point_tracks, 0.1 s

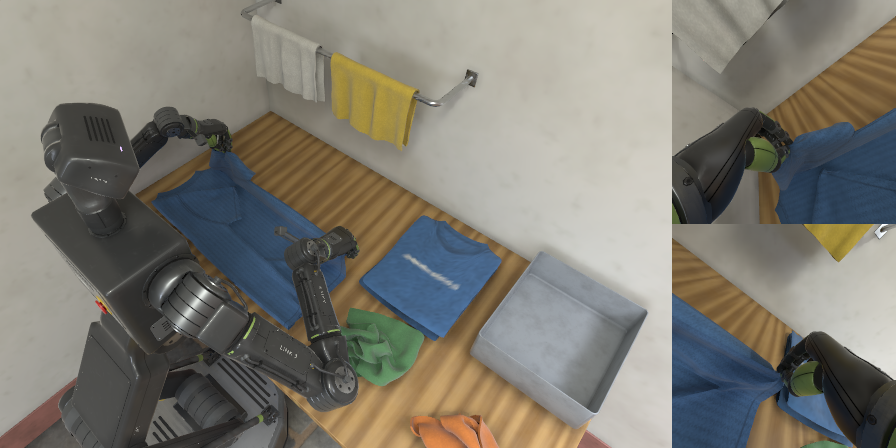R 13 74 1260, 18 44 88, 64 -73 24, 0, tips 11 51 119, 18 56 125, 2 58 126, -13 50 122, -27 52 109. L -348 -229 1428, 11 55 83, -65 67 -36, 0, tips 14 -48 121, 22 -58 126, 4 -54 124, -12 -50 122, -28 -51 110. Base. Camera 1924, 0 -65 -76
0: (331.4, 231.1, 1.155)
1: (337.4, 252.6, 1.258)
2: (342.0, 247.1, 1.262)
3: (0.011, 0.051, 0.119)
4: (0.018, 0.056, 0.125)
5: (0.002, 0.058, 0.126)
6: (-0.013, 0.050, 0.122)
7: (-0.027, 0.052, 0.109)
10: (210.0, 120.9, 1.329)
11: (220.7, 151.3, 1.425)
12: (225.4, 147.3, 1.432)
13: (0.014, -0.048, 0.121)
14: (0.022, -0.058, 0.126)
15: (0.004, -0.054, 0.124)
16: (-0.012, -0.050, 0.122)
17: (-0.028, -0.051, 0.110)
base: (0.000, 0.000, 0.000)

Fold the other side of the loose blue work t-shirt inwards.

0: (327.2, 237.1, 1.156)
1: (334.8, 256.6, 1.260)
2: (339.3, 251.0, 1.264)
3: (0.019, 0.073, 0.106)
4: (0.020, 0.036, 0.116)
5: (0.004, 0.046, 0.120)
10: (203.7, 129.1, 1.328)
11: (215.7, 158.3, 1.425)
12: (220.4, 154.2, 1.432)
13: (0.019, -0.073, 0.106)
14: (0.020, -0.036, 0.116)
15: (0.005, -0.045, 0.120)
